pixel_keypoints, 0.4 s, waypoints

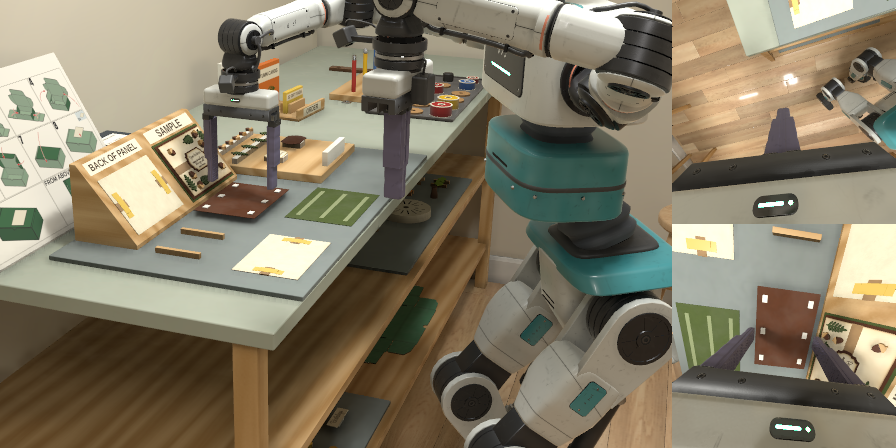R -173 -85 1785, -2 93 36, -94 -14 31, 108. L 79 -48 1300, -1 93 36, 44 -32 84, 0. Base. Camera 626, 2 -93 -36

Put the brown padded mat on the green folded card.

R405360505439459506376447505 L560316500 B500500500
